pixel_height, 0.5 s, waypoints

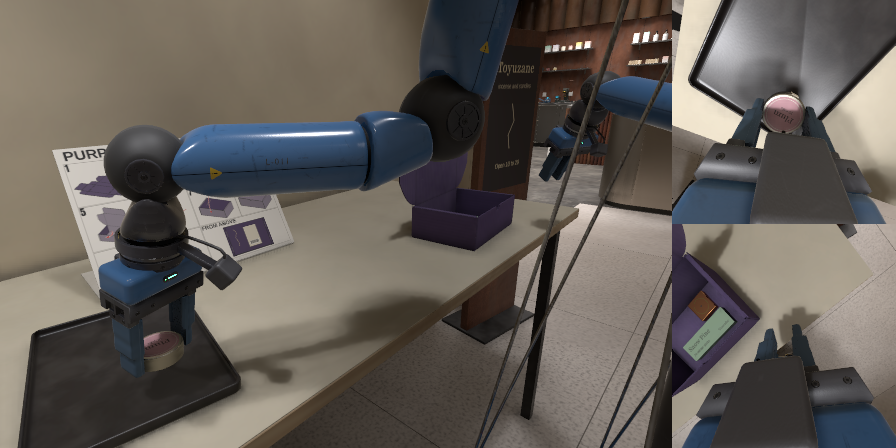R 536 196 964, -12 88 45, 97 0 26, 24. L -222 272 393, -18 98 9, 48 0 88, 56. Base. Camera 335, -1 31 95, 100 3 0

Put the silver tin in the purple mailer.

R550173138 L247246125488505490490 B500500500
